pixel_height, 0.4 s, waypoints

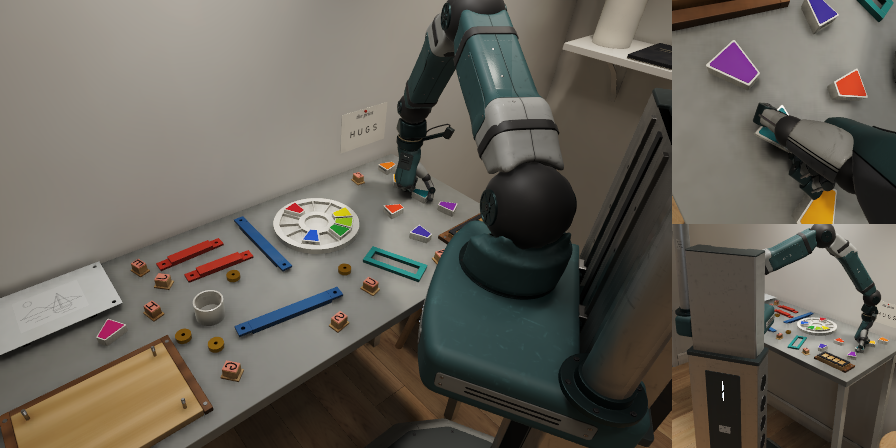R 228 673 1077, 32 80 51, -42 60 -69, 0, tips 79 77 81, 23 42 61, 6 41 63. Base. Camera 672, 2 60 80, 100 -3 0

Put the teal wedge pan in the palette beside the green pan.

R413175039501501500500t497502500i500500500m499499501 B500500500
